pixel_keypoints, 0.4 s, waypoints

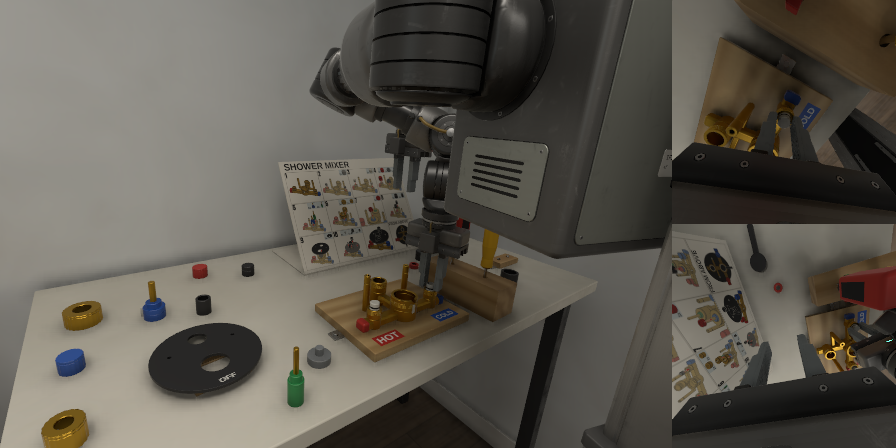R 166 -94 877, -4 96 29, 55 26 -79, 37. L 193 118 732, -5 96 29, 76 22 -61, 20. Base. Camera 386, 4 -96 -29

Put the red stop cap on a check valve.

L602493496604583493583572499 B500500500
